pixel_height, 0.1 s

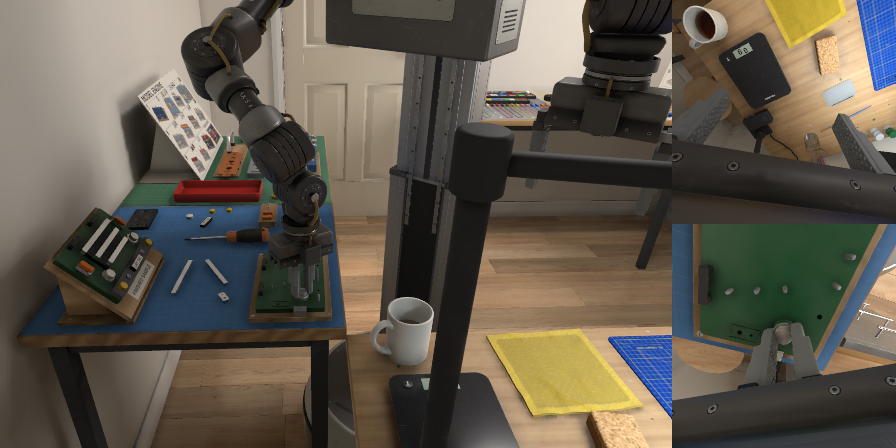R -57 545 763, 0 100 -1, 84 0 54, 16. L 298 227 525, 0 100 0, 81 0 -59, 110. Camera 590, 1 47 88, 100 -2 0

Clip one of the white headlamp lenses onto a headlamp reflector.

R301290038500500500484 L584188363
